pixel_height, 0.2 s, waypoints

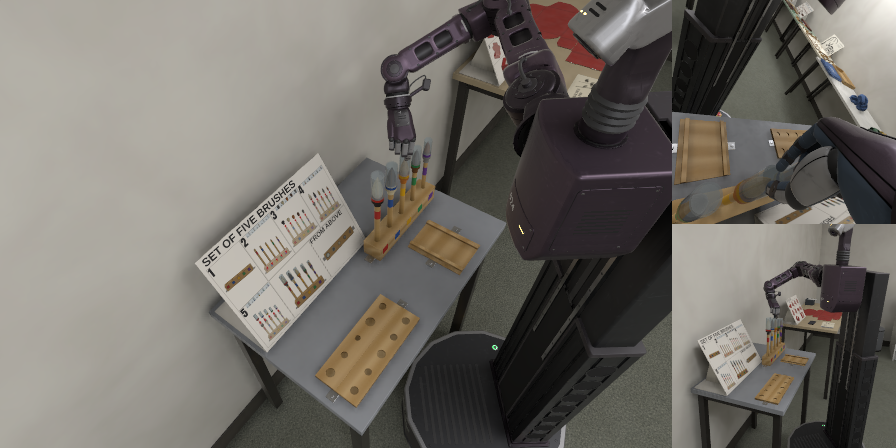R 122 779 853, 0 100 0, 12 0 -99, 5, tips 13 27 105, 13 52 105, 5 37 63, -8 34 55, -18 32 50. Base. Camera 1058, -5 77 63, 100 7 0

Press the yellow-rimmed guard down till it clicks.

R404151280500500500497t500504499i500498500m500500499r500500500l500500500 B500500500
